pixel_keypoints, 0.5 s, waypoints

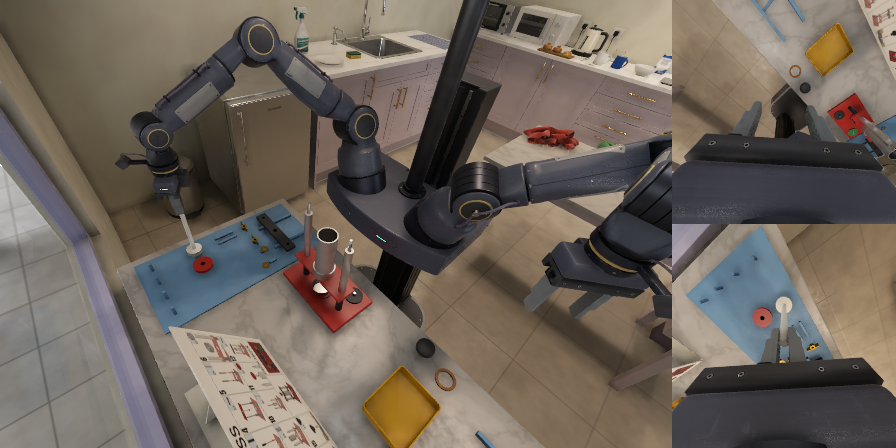R -424 -45 816, -9 71 70, -22 -70 68, 11. L 352 131 483, -9 71 70, -99 -15 2, 63. Base. Camera 762, 9 -71 -70

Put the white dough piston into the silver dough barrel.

R330409433343474442344465437 L770549502691614501742626501 B501500500
